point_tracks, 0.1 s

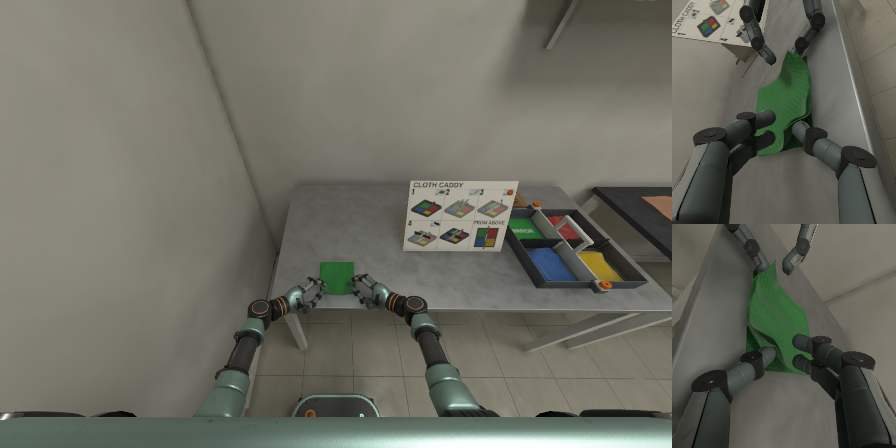R 69 227 831, -73 -16 67, -1 -97 -24, 16, tips 0 -17 146, 12 16 146, -12 16 147. L -55 237 820, 74 -16 66, 0 97 23, 16, tips 0 17 145, 12 -16 147, -12 -16 146. Base. Head 0 49. Camera 1610, 0 -66 -75
0: (381.7, 296.5, 0.751)
1: (353.6, 288.7, 0.835)
2: (353.8, 279.8, 0.826)
3: (0.000, -0.017, 0.146)
4: (0.012, 0.016, 0.146)
5: (-0.012, 0.016, 0.147)
10: (291.7, 300.2, 0.741)
11: (320.1, 292.1, 0.824)
12: (320.0, 283.2, 0.816)
13: (0.000, 0.017, 0.145)
14: (0.012, -0.016, 0.147)
15: (-0.012, -0.016, 0.146)
base: (0.000, 0.000, 0.000)
head: (0.000, 0.849)

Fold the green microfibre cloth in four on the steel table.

0: (386.4, 297.4, 0.743)
1: (357.5, 290.8, 0.828)
2: (357.8, 280.7, 0.820)
3: (0.000, -0.019, 0.146)
4: (0.012, 0.018, 0.146)
5: (-0.012, 0.018, 0.147)
10: (287.1, 300.6, 0.735)
11: (316.2, 294.1, 0.818)
12: (316.1, 283.9, 0.811)
13: (0.000, 0.019, 0.145)
14: (0.012, -0.018, 0.147)
15: (-0.012, -0.018, 0.146)
